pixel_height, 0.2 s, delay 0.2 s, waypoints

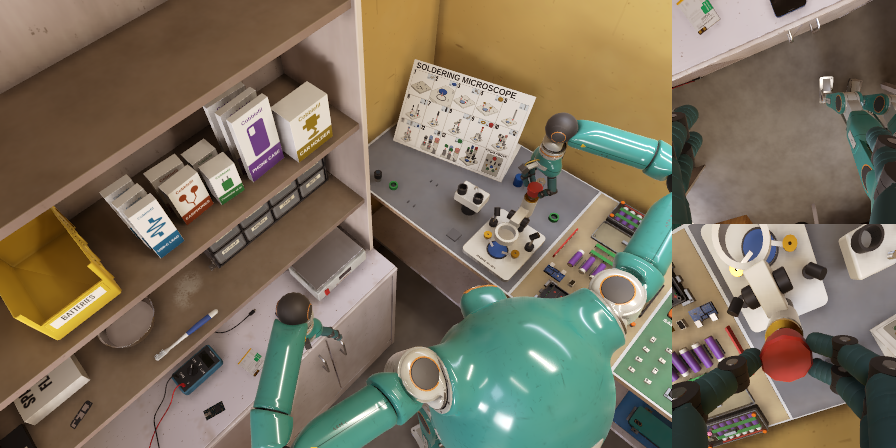R 464 1117 817, 0 100 -1, -40 0 92, 33, tips 0 -25 145, 12 25 146, -12 26 146. L -168 1146 387, 0 100 0, 94 0 33, 126, tips 0 75 145, 12 -74 147, -12 -74 147. Base. Camera 1350, -8 84 54, 100 9 0

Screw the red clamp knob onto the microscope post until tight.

R534188225500500501486t500521493i500484495m500483495 L309346204500500500500 B500500500
